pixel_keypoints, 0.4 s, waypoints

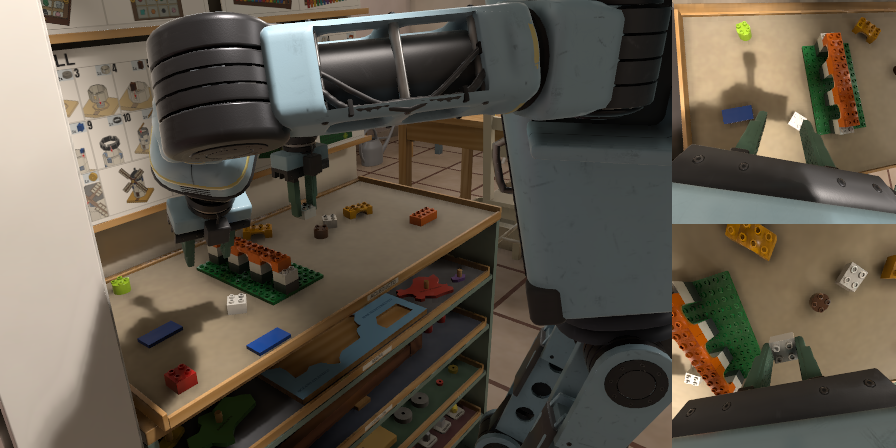R -64 -34 1124, 5 92 39, 69 -31 65, 31. L -201 46 881, -20 63 75, 88 -22 42, 47. Base. Camera 1305, -5 -92 -38

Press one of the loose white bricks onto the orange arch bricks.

R425396436427490447435485431 L374469498392537498351552498 B500500500
